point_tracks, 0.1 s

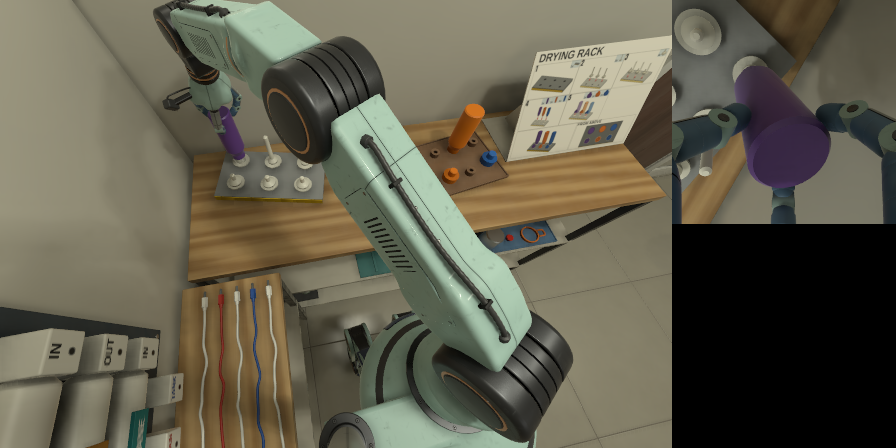R -295 -272 695, -19 23 96, -18 -96 20, 50, tips 0 -34 146, 29 17 146, -29 16 147. Base. Head -14 64. Camera 1507, 0 -44 -90
0: (207.4, 82.7, 0.580)
1: (221.0, 129.0, 0.688)
2: (218.4, 104.6, 0.702)
3: (0.000, -0.034, 0.146)
4: (0.029, 0.017, 0.146)
5: (-0.029, 0.016, 0.147)
base: (0.000, 0.000, 0.000)
head: (-0.251, 1.119)

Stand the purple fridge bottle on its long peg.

0: (210.8, 89.5, 0.595)
1: (223.3, 131.1, 0.704)
2: (221.2, 112.2, 0.715)
3: (0.000, -0.018, 0.141)
4: (0.009, 0.006, 0.138)
5: (-0.007, 0.004, 0.137)
